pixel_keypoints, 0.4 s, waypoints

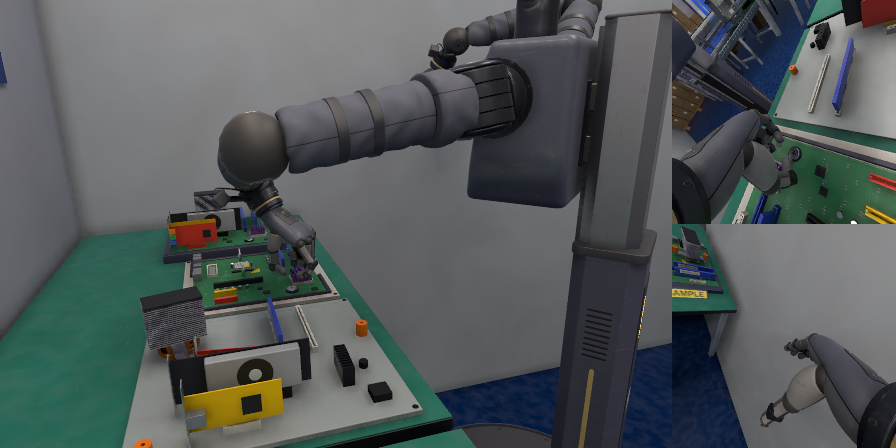R 242 -322 1382, 3 96 29, -80 -15 59, 96, tips 15 -12 123, 21 106 124, 4 106 125, -13 107 122, -28 104 102. L -85 105 914, 2 96 29, -88 -12 46, 13, tips 18 -27 107, 17 -67 108, 6 -44 73, -10 -41 64, -22 -39 58. Base. Camera 388, -3 -96 -29

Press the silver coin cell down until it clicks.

R581273500599336500563336500 L453485498450571496462575499t500500500i500500500m500500500r500501502l500500502 B500500500
